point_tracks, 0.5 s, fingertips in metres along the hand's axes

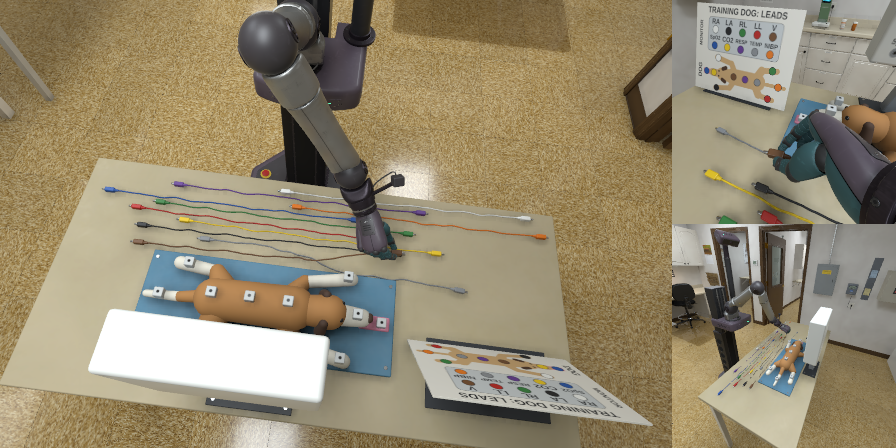R 143 68 1062, 50 43 75, -6 88 -47, 1, tips 16 35 124, 16 59 126, 7 45 64, -10 43 57, -22 42 51. Base. Camera 1079, 5 -44 -90
0: (371.0, 230.1, 0.972)
1: (391.9, 246.4, 1.067)
2: (391.9, 254.1, 1.057)
3 thumb: (0.016, 0.035, 0.124)
4 index: (0.016, 0.059, 0.126)
5 middle: (0.007, 0.045, 0.064)
6 ring: (-0.010, 0.043, 0.057)
7 little: (-0.022, 0.042, 0.051)
base: (0.000, 0.000, 0.000)

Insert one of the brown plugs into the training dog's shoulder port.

0: (356.6, 188.4, 0.889)
1: (364.8, 215.2, 0.994)
2: (365.9, 222.2, 0.983)
3 thumb: (0.018, 0.053, 0.118)
4 index: (0.019, 0.041, 0.119)
5 middle: (0.007, 0.045, 0.063)
6 ring: (-0.010, 0.043, 0.056)
7 little: (-0.021, 0.041, 0.051)
